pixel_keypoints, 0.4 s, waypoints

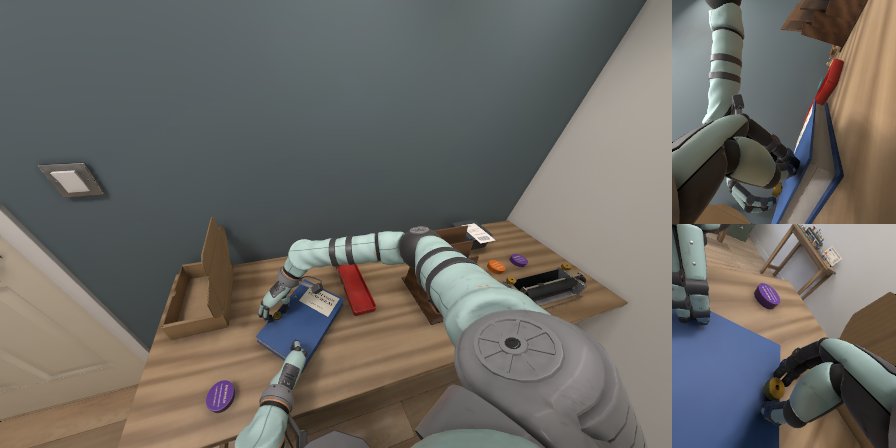R -167 256 637, -4 79 61, -84 30 -45, 28, tips 13 19 105, 20 60 105, 5 60 105. L -102 322 565, -18 15 97, -43 88 -21, 0, tips 10 -38 103, 18 -41 105, 3 -42 106. Base. Camera 645, 5 -79 -61

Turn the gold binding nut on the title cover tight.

R434594498444621511437645485t500500500i500499500m500500500 L459725505457695503461683503t503498500i499505498m501505497 B500500500
